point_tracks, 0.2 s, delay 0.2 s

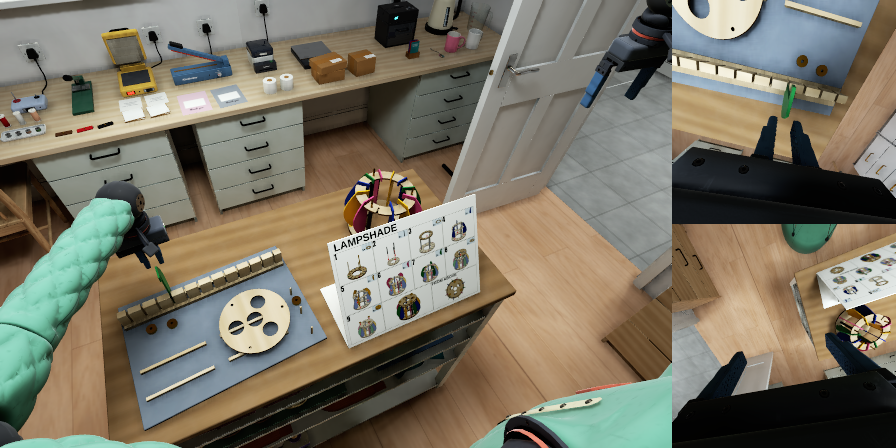R 585 -272 828, -3 65 76, -95 22 -22, 110. L -446 89 948, -4 64 77, -88 35 -33, 20. Base. Camera 970, 3 -65 -76
0: (645.1, 38.8, 0.737)
1: (633.0, 91.4, 0.842)
2: (584.7, 100.0, 0.813)
10: (134.7, 228.7, 0.856)
11: (143.8, 262.7, 0.942)
12: (160.8, 256.5, 0.955)
base: (0.000, 0.000, 0.000)

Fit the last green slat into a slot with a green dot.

0: (645.0, 38.7, 0.737)
1: (632.8, 91.4, 0.842)
2: (584.6, 99.9, 0.813)
10: (141.3, 241.1, 0.891)
11: (150.8, 272.5, 0.977)
12: (165.0, 267.0, 0.989)
